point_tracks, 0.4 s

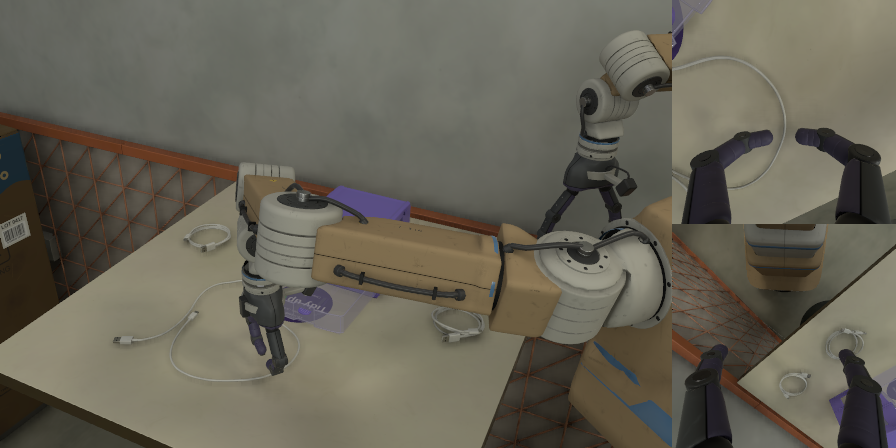R 402 19 1124, -1 87 49, -95 15 -28, 126, tips 0 -74 146, 0 74 147. L -110 219 1081, -1 87 49, 46 44 -77, 23, tips 0 20 130, 0 -19 131. Camera 750, 1 -87 -49
0: (591.5, 168.7, 1.066)
1: (614.2, 228.0, 1.145)
2: (539.7, 241.8, 1.104)
3: (0.000, -0.074, 0.146)
4: (0.000, 0.074, 0.147)
10: (262.4, 298.7, 1.022)
11: (270.9, 368.4, 1.064)
12: (260.6, 352.5, 1.097)
13: (0.000, 0.020, 0.130)
14: (0.000, -0.019, 0.131)

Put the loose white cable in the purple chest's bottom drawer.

0: (591.3, 168.9, 1.066)
1: (614.2, 228.1, 1.145)
2: (539.7, 242.0, 1.104)
10: (264.0, 310.1, 1.028)
11: (272.3, 379.1, 1.070)
12: (262.3, 362.8, 1.103)
13: (0.000, 0.020, 0.131)
14: (0.000, -0.020, 0.131)
